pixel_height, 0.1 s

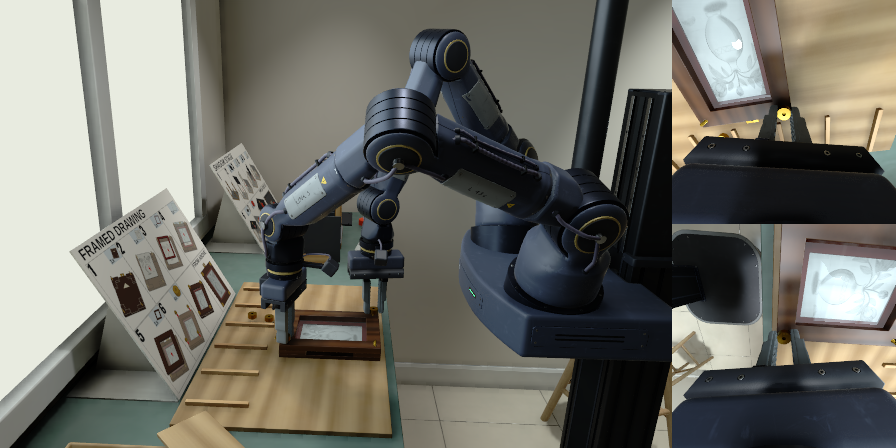R 89 494 1009, 0 100 0, -99 0 -12, 19. L -87 494 889, 0 100 0, -29 0 -96, 18. Base. Camera 549, 1 30 96, 100 -2 0

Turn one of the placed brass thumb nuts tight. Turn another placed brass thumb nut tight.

R373305055500500500515 L284332055500500500515 B500500500
